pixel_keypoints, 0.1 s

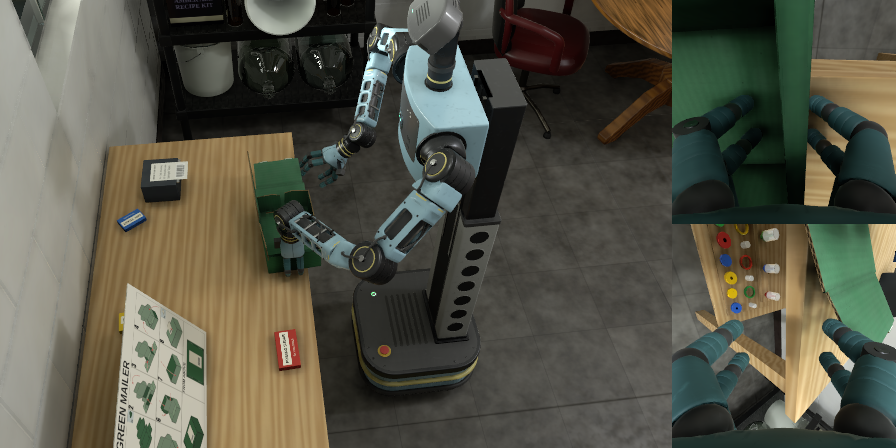R -76 -161 2204, -71 52 47, -69 -39 -62, 72, tips 18 -45 131, 19 43 131, -19 45 131, -19 -45 131. L -125 116 1976, -1 62 78, 13 78 -61, 48, tips 19 29 131, 19 -35 131, -19 -30 131, -19 30 131. Base. Camera 2395, 1 -64 -77

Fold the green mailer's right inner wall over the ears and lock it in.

R501390478487432481464411478t500500500i500502500m500500500r500500500 L456523504459576501455545504t500499500i500494502m500500501r500500500 B500500500
